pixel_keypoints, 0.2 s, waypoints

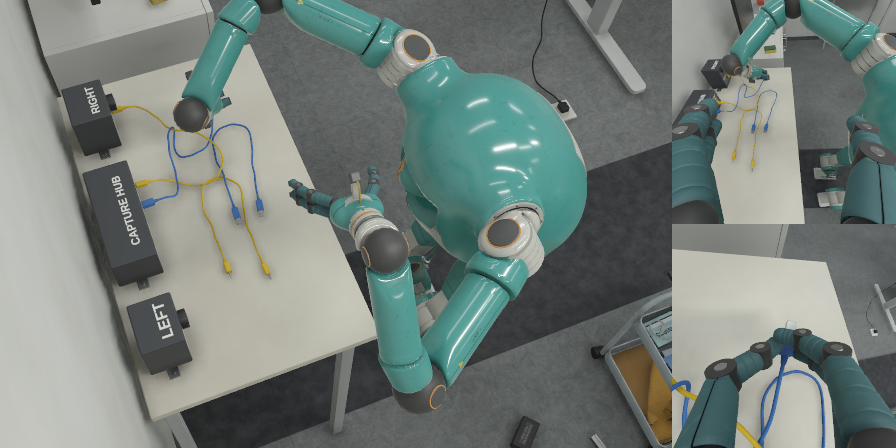R -294 -288 1907, 3 -27 96, 94 -32 -11, 0, tips 0 -9 144, 12 -2 142, -12 15 147. L -3 -76 1452, -34 -50 79, 94 -24 25, 126, tips 0 75 145, 12 -74 147, -12 -74 147. Base. Camera 1621, 3 -48 -88

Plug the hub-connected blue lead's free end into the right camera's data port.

R365329499363321498370315499t500512495i500498499m500481492 L522484500 B500500500
